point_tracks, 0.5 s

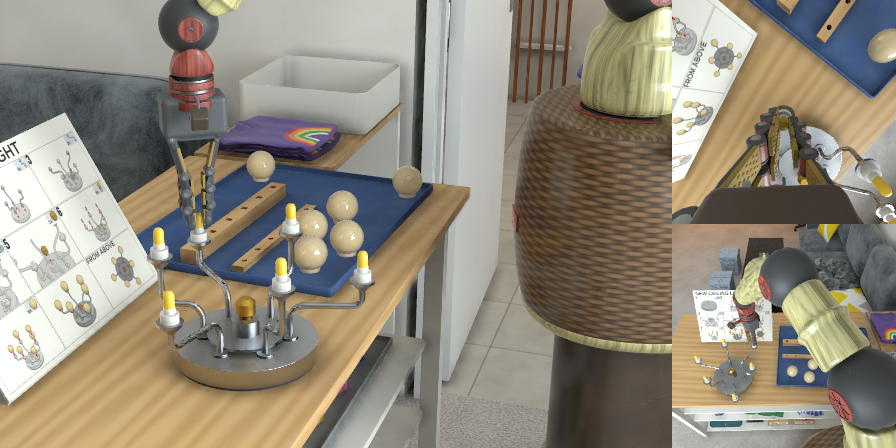R -202 -18 1639, 0 93 38, 96 -10 26, 11. Base. Camera 1602, 0 -93 -36
0: (193.0, 132.4, 1.594)
1: (186.5, 211.9, 1.636)
2: (207.4, 209.8, 1.643)
base: (0.000, 0.000, 0.000)

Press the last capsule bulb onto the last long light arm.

0: (194.2, 129.7, 1.593)
1: (191.6, 209.1, 1.635)
2: (205.2, 207.7, 1.640)
